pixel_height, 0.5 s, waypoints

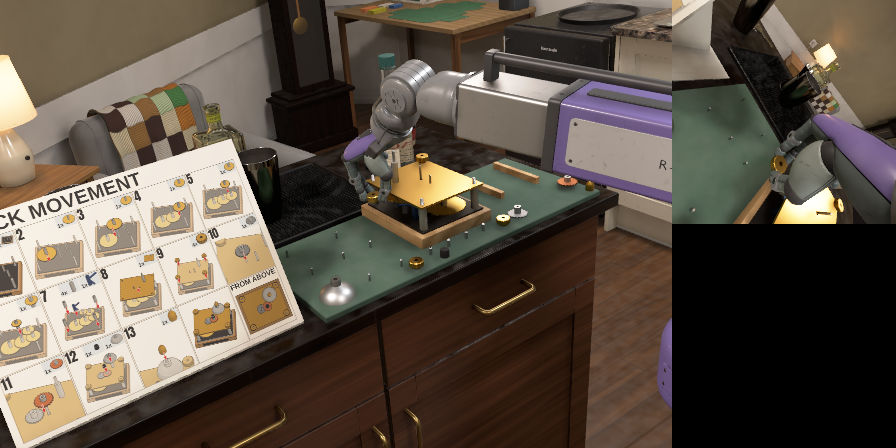R 5 482 1060, 13 98 15, -76 0 65, 18, tips 15 30 122, 24 63 123, 6 62 123, -8 29 66, -17 31 58. Base. Camera 599, -5 45 89, 99 12 0

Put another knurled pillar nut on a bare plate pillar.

R370166119501510499485t501511497i499494499m499495498r500500497l500500501
